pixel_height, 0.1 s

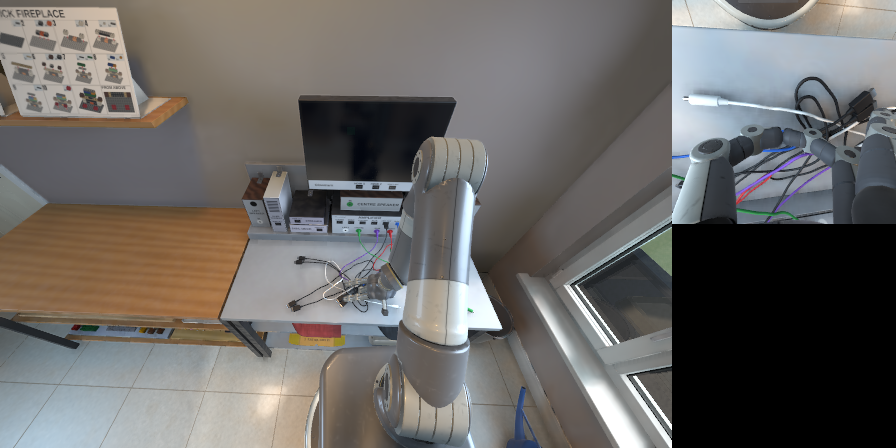R 152 887 416, -13 97 21, -99 -14 4, 0, tips 0 -13 157, 30 115 165, 0 7 160, -30 110 168. Base. Camera 920, 0 74 68, 100 0 0

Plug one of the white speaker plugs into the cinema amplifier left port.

R370293035500500500500t500501499i500502498m500499499r500501500 B500500500
